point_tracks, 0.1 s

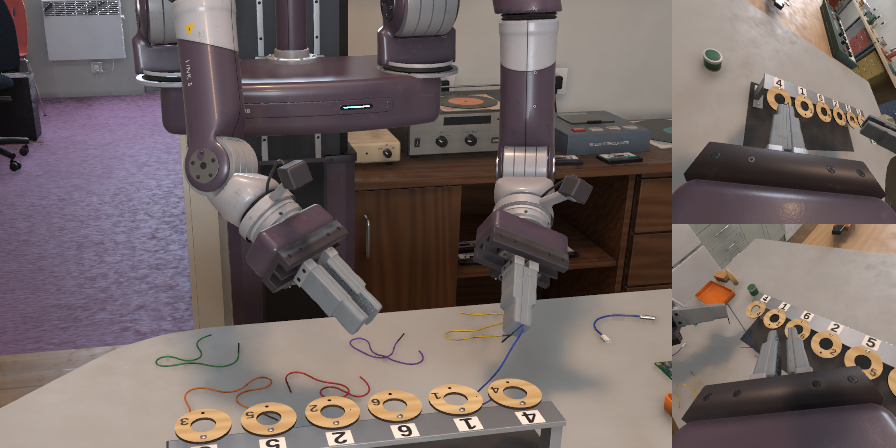R 24 91 814, 67 69 -26, -62 34 -70, 14. L 195 103 856, -18 77 -61, -92 -35 -16, 0. Base. Camera 1303, 0 -94 -35
0: (281.7, 230.5, 0.845)
1: (368.7, 305.0, 0.826)
2: (348.6, 319.0, 0.802)
10: (521.0, 232.0, 0.929)
11: (508.0, 316.0, 0.854)
12: (524.5, 322.1, 0.858)
base: (0.000, 0.000, 0.000)

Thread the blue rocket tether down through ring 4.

0: (324.2, 261.2, 0.839)
1: (412.5, 337.6, 0.818)
2: (394.1, 351.5, 0.793)
10: (539.6, 250.6, 0.933)
11: (516.6, 319.9, 0.848)
12: (534.5, 326.9, 0.846)
